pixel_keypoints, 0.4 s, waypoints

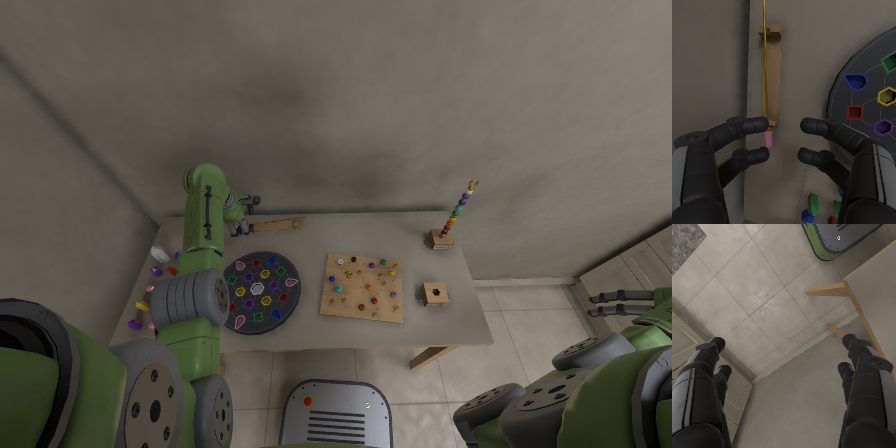R 647 219 575, 0 58 81, -83 -46 33, 126, tips 18 -74 147, 18 74 147, -18 74 147, -18 -74 147. L -289 -9 863, 9 37 93, 12 92 -38, 30, tips 18 23 130, 18 -23 131, -18 -23 131, -18 23 131. Base. Camera 814, 0 -58 -81

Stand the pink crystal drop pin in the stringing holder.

R853623498 L398456546414491540414468542t500500499i500500500m500500500r500500500
